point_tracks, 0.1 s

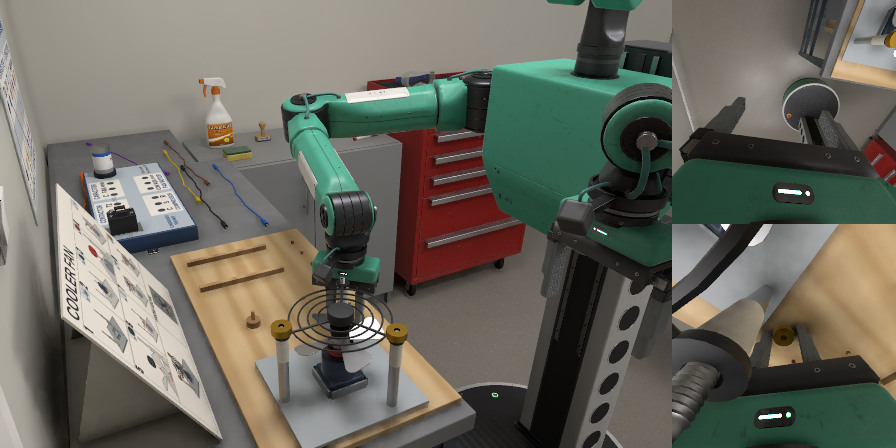R 17 169 960, -1 90 44, -97 -12 22, 38. L 282 98 576, 0 89 45, -45 -40 80, 110. Base. Camera 605, 1 -90 -44
0: (345.5, 258.8, 0.907)
1: (359.7, 318.4, 0.954)
2: (328.8, 313.3, 0.967)
10: (619.6, 213.2, 0.523)
11: (546.7, 283.0, 0.628)
12: (647.5, 347.2, 0.525)
base: (0.000, 0.000, 0.000)

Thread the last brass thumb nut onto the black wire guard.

0: (345.2, 258.4, 0.908)
1: (349.5, 316.5, 0.958)
2: (338.9, 314.8, 0.963)
10: (619.4, 213.1, 0.523)
11: (546.7, 283.0, 0.628)
12: (647.5, 347.0, 0.525)
